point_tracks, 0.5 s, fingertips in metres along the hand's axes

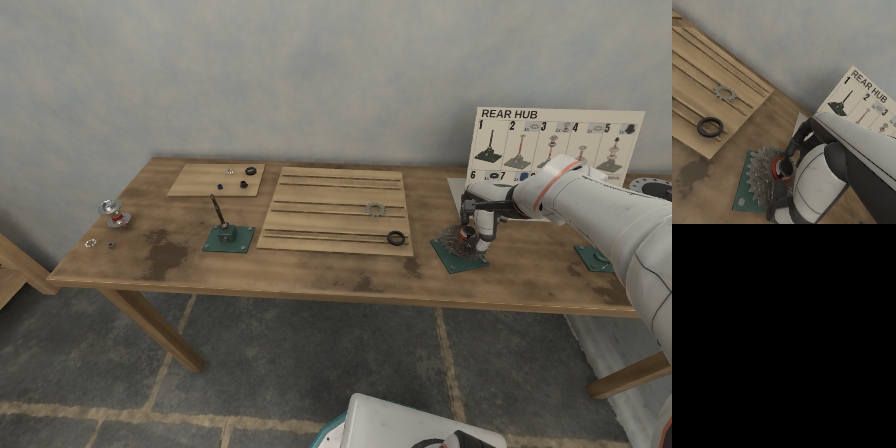R 320 25 708, 0 68 74, 7 -73 67, 28, tips 23 32 155, 23 100 157, 9 63 97, -14 58 85, -31 57 77. Base. Camera 604, 0 -69 -72
0: (485.3, 196.6, 0.619)
1: (468.8, 240.8, 0.692)
2: (464.2, 226.0, 0.724)
3 thumb: (0.023, 0.032, 0.155)
4 index: (0.023, 0.100, 0.157)
5 middle: (0.009, 0.063, 0.097)
6 ring: (-0.014, 0.058, 0.085)
7 little: (-0.031, 0.057, 0.077)
base: (0.000, 0.000, 0.000)

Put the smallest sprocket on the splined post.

0: (487.9, 190.5, 0.608)
1: (470.8, 236.0, 0.681)
2: (466.2, 221.4, 0.712)
5 middle: (0.009, 0.062, 0.105)
6 ring: (-0.014, 0.058, 0.093)
7 little: (-0.030, 0.056, 0.085)
